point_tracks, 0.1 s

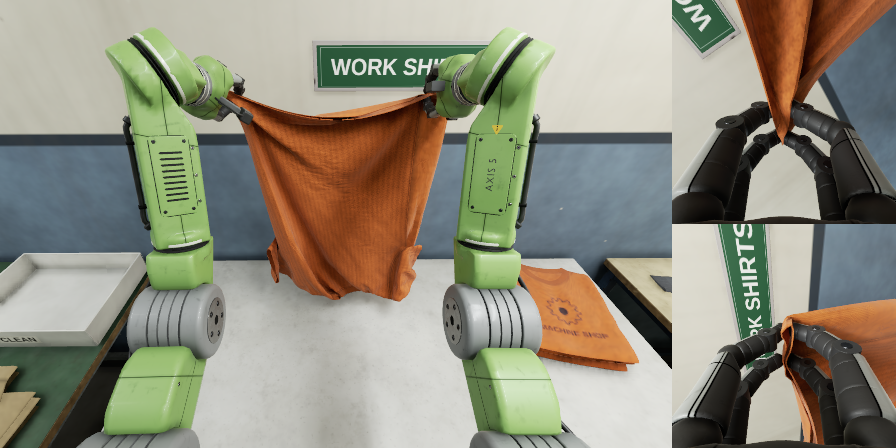R 197 -252 602, -1 -30 95, 0 95 30, 0, tips 19 -2 147, 18 12 147, -18 7 148, -18 -7 148. L -211 -251 598, 0 -31 95, -57 78 25, 0, tips 20 4 146, 18 -5 147, -18 -7 148, -18 3 146. Base. Head 0 37. Camera 847, 0 -79 -61
0: (461.4, 85.8, 0.487)
1: (437.0, 87.4, 0.599)
2: (436.0, 98.6, 0.605)
3: (0.019, -0.002, 0.147)
4: (0.018, 0.012, 0.147)
5: (-0.018, 0.007, 0.148)
6: (-0.018, -0.007, 0.148)
10: (200.1, 86.0, 0.484)
11: (223.2, 97.5, 0.601)
12: (228.2, 88.3, 0.595)
13: (0.020, 0.004, 0.146)
14: (0.018, -0.005, 0.147)
15: (-0.018, -0.007, 0.148)
16: (-0.018, 0.003, 0.146)
base: (0.000, 0.000, 0.000)
head: (-0.001, 0.650)

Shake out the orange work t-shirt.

0: (463.4, 104.6, 0.481)
1: (438.1, 105.2, 0.594)
2: (437.3, 116.5, 0.600)
3: (0.019, 0.031, 0.123)
4: (0.018, -0.035, 0.112)
5: (-0.018, -0.038, 0.110)
6: (-0.018, 0.038, 0.110)
10: (198.2, 104.5, 0.478)
11: (222.1, 115.2, 0.595)
12: (227.2, 106.1, 0.591)
13: (0.019, -0.028, 0.124)
14: (0.018, 0.040, 0.111)
15: (-0.018, 0.040, 0.110)
16: (-0.018, -0.040, 0.111)
